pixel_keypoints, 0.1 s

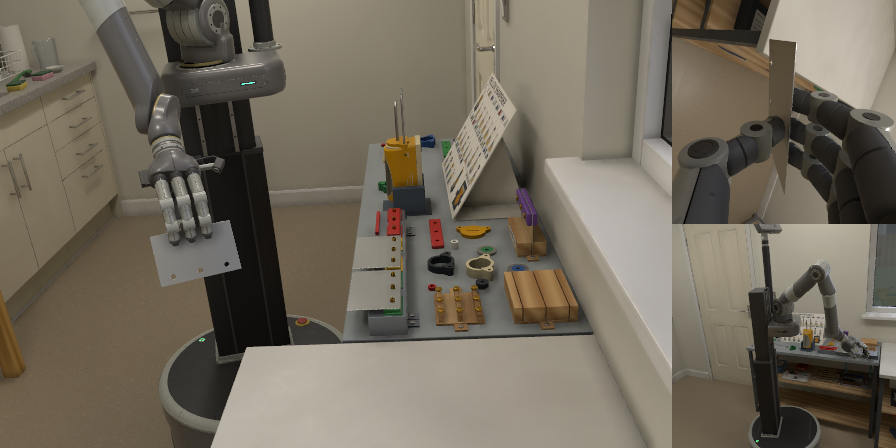R -274 18 1305, 31 87 -39, 15 -45 -88, 0, tips 0 -10 173, 30 8 176, 0 8 177, -30 8 176. Base. Camera 1457, -10 -91 -39

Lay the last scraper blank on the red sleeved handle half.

R340433500354516500354509500t500521490i500482491m500481490r500482491 B500500566
